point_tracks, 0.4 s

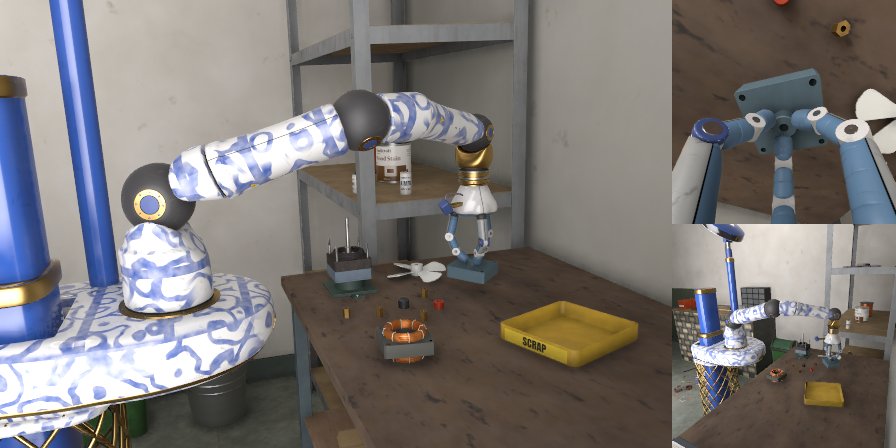R 282 65 1222, 4 98 21, -19 -20 96, 18, tips 0 -18 146, 15 8 146, -14 8 146. Base. Camera 420, -5 -98 -21
0: (472.7, 197.2, 1.197)
1: (476.0, 257.1, 1.204)
2: (468.5, 252.5, 1.241)
3: (0.000, -0.018, 0.146)
4: (0.015, 0.008, 0.146)
5: (-0.014, 0.008, 0.146)
base: (0.000, 0.000, 0.000)

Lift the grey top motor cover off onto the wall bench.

0: (476.4, 216.0, 1.204)
1: (478.5, 274.4, 1.218)
2: (474.2, 271.3, 1.241)
3: (0.000, -0.003, 0.139)
4: (-0.004, -0.003, 0.134)
5: (0.006, -0.004, 0.134)
